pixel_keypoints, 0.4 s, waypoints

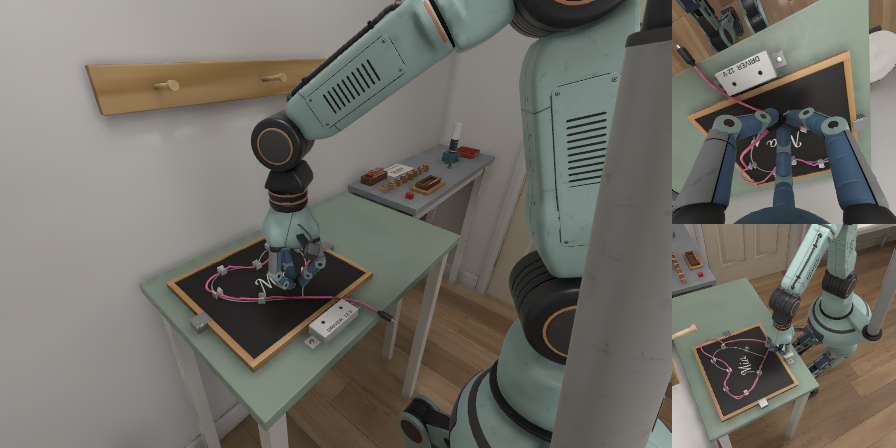R -76 98 578, -1 86 50, -100 -4 4, 10, tips 0 -16 146, 10 6 145, -11 6 145. Base. Camera 1271, 3 -87 -50

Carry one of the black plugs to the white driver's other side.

R442537485452621485442619487t500511495i497492497m500495499 B500500500
